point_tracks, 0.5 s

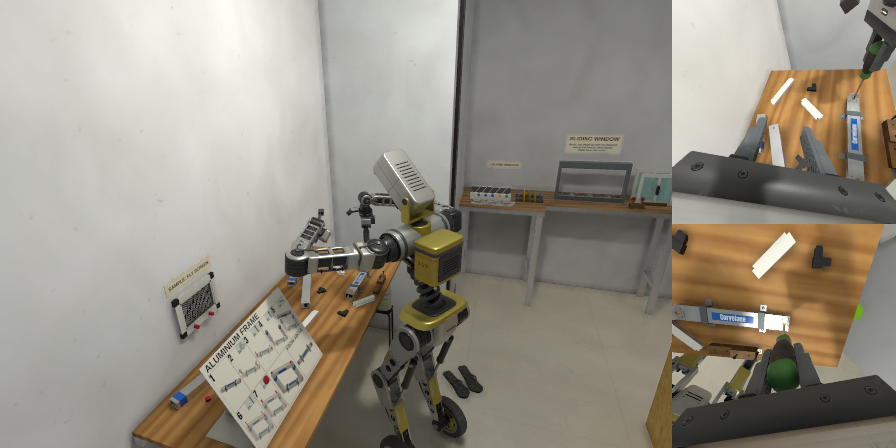R 156 67 2051, 7 92 39, 4 -39 92, 28. L -82 61 1859, 0 26 96, 90 41 -12, 48. Base. Camera 1061, -6 -92 -39
0: (364.7, 214.4, 2.004)
1: (365.6, 238.1, 2.028)
2: (365.4, 234.2, 2.073)
10: (316.0, 229.9, 1.743)
11: (323.9, 239.3, 1.855)
12: (310.7, 233.2, 1.863)
base: (0.000, 0.000, 0.000)

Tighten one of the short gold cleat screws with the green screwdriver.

0: (364.6, 214.4, 2.004)
1: (367.2, 236.5, 2.045)
2: (363.7, 235.9, 2.055)
